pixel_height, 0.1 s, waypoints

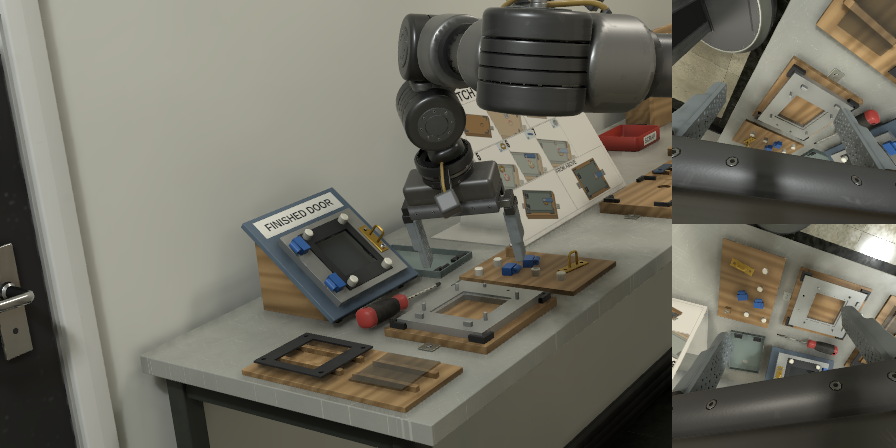R 260 269 1526, 0 100 0, -16 0 -99, 110. L 126 415 1293, 19 94 29, -93 8 36, 110. Base. Camera 560, -3 27 96, 99 11 0

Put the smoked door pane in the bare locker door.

R537097291500500500500 L463256143487515513500 B500500501
